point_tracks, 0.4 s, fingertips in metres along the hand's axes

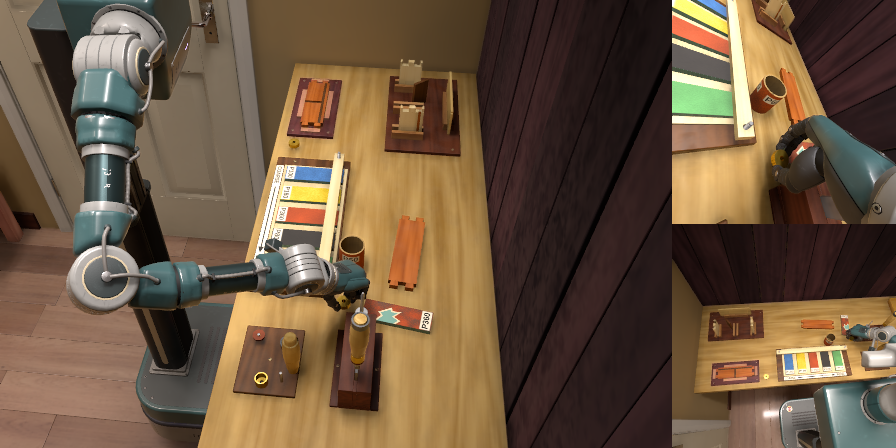R 15 155 1277, 6 71 70, 71 -53 47, 20, tips 15 30 124, 23 65 125, 6 64 125, -10 43 56, -22 42 51. Base. Camera 1094, 0 -68 -74
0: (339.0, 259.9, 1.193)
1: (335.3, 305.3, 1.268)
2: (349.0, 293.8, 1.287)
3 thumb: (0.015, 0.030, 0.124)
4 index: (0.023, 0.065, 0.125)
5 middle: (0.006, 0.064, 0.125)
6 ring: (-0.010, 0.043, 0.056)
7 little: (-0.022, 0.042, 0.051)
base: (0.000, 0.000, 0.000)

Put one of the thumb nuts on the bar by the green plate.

0: (339.1, 257.5, 1.187)
1: (338.0, 301.1, 1.265)
2: (346.6, 293.9, 1.277)
3 thumb: (0.017, 0.046, 0.119)
4 index: (0.022, 0.055, 0.122)
5 middle: (0.006, 0.056, 0.122)
7 little: (-0.021, 0.041, 0.052)
